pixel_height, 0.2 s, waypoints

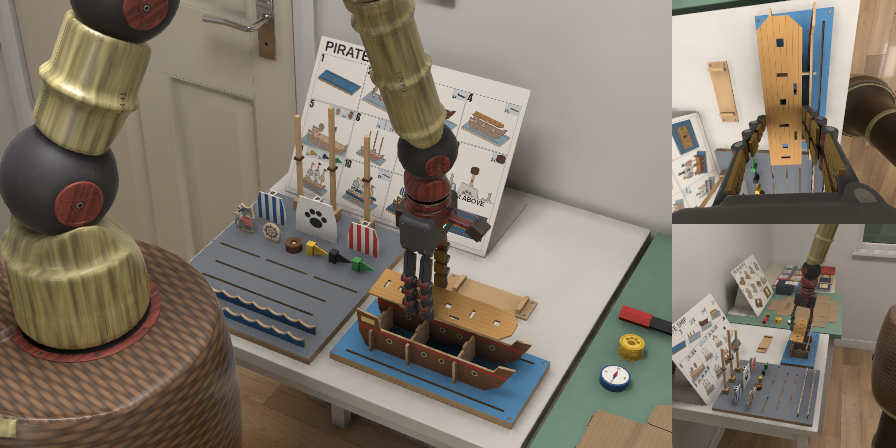R 125 1094 1311, 5 99 10, -51 12 -85, 57. Base. Camera 1207, -1 59 81, 100 2 0

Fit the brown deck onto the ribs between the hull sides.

R426304095500500500491 B499500500
